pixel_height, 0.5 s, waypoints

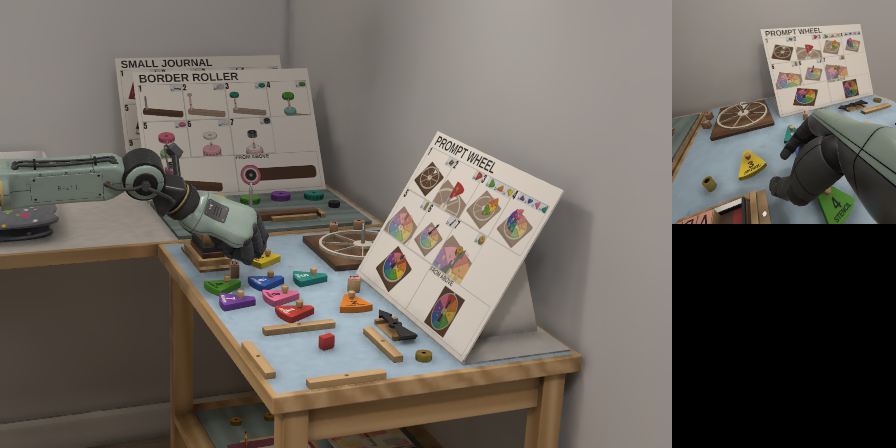R -146 639 1922, 15 78 61, 97 0 -24, 18, tips 19 30 148, 20 82 150, 8 52 90, -13 49 79. Base. Camera 690, 1 29 96, 100 -4 0

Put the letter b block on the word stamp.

R237248051506535497501t500500500i499500500m500500500r500500500 B500500500
